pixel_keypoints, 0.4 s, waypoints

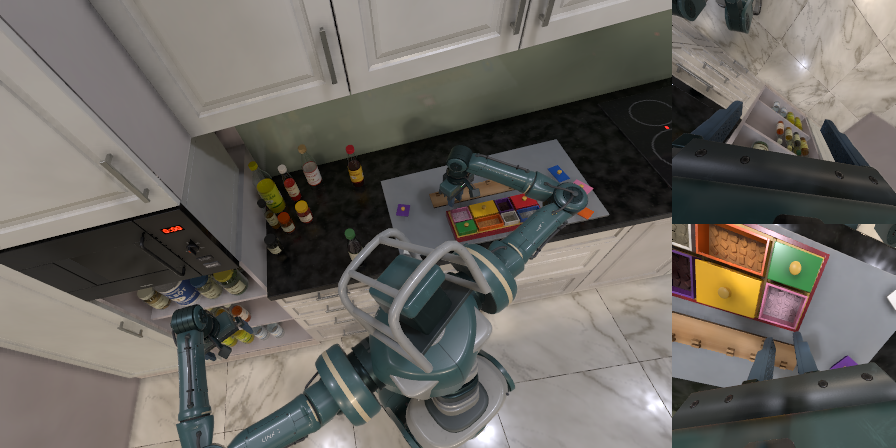R 406 -81 1193, 21 53 82, -77 61 -19, 26. L -294 332 974, 21 53 82, -81 57 -16, 110. Base. Camera 1118, -21 -53 -82

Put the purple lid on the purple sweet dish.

R567431548573457543564468545 L373658500 B500500500
